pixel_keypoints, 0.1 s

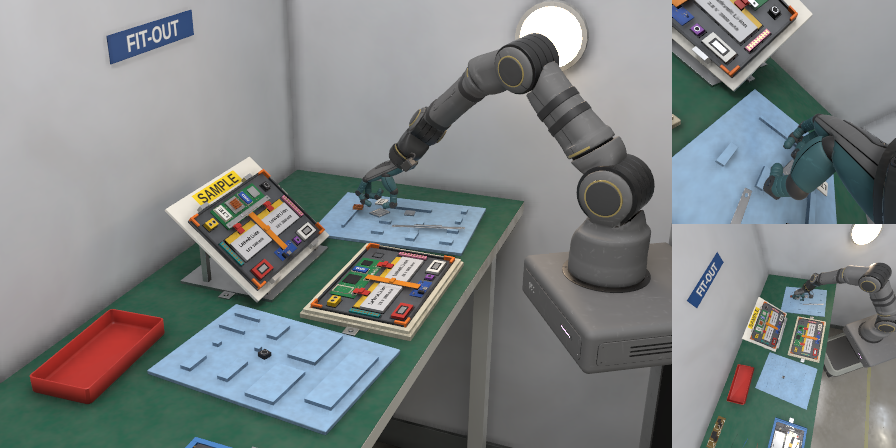R 89 -33 1837, 1 95 32, -89 -14 44, 15, tips 14 20 90, 14 59 91, 6 36 62. Base. Camera 764, -3 -91 -41

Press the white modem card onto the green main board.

R544383531549462532536459531t500499501i501500500m500500500 B500500500
